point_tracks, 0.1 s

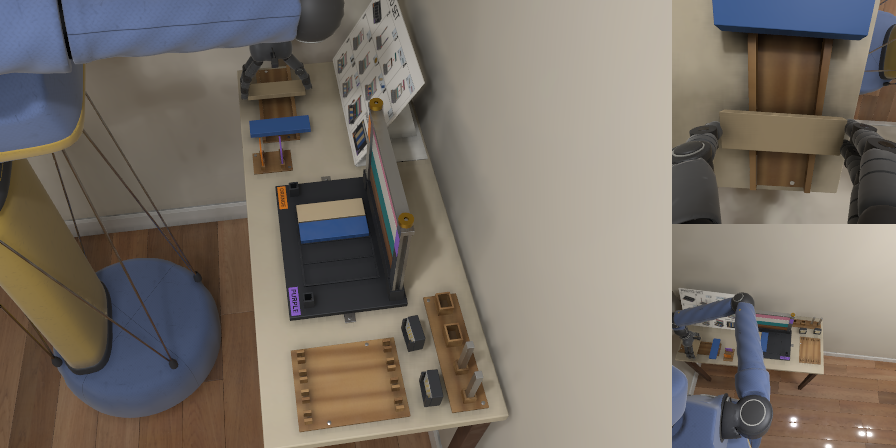R -170 -384 1717, 0 59 81, -99 12 -8, 152, tips 0 -91 177, 15 86 179, -15 86 179. Base. Camera 2066, 0 -58 -81
0: (270.4, 50.4, 1.620)
1: (304.8, 82.4, 1.724)
2: (243.2, 88.5, 1.710)
3: (0.000, -0.091, 0.177)
4: (0.015, 0.086, 0.179)
5: (-0.015, 0.086, 0.179)
base: (0.000, 0.000, 0.000)

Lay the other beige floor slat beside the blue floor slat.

0: (270.4, 49.1, 1.616)
1: (302.5, 81.5, 1.720)
2: (245.3, 87.0, 1.707)
3: (0.000, -0.067, 0.184)
4: (0.015, 0.066, 0.183)
5: (-0.015, 0.066, 0.183)
